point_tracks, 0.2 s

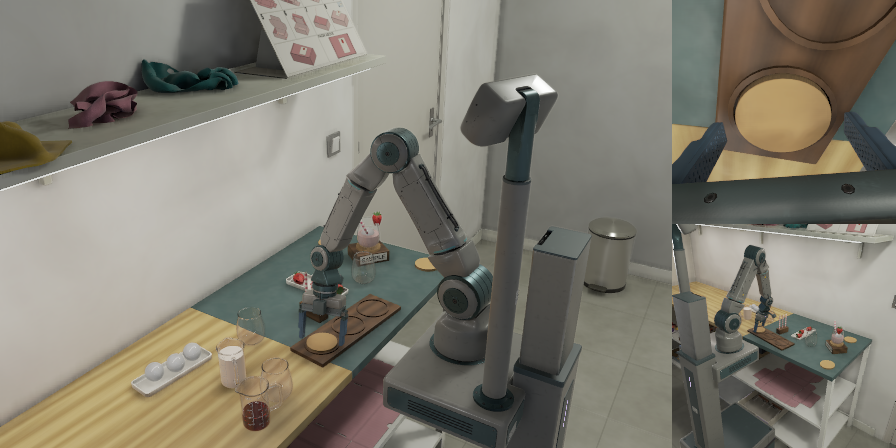R -39 307 1679, -7 98 18, 94 12 -31, 104. Base. Camera 1015, -2 -91 -42
0: (323.6, 293.5, 1.658)
1: (299.8, 331.9, 1.698)
2: (342.3, 339.9, 1.660)
base: (0.000, 0.000, 0.000)

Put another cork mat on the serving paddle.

0: (329.3, 284.0, 1.648)
1: (305.2, 322.7, 1.689)
2: (348.0, 330.8, 1.650)
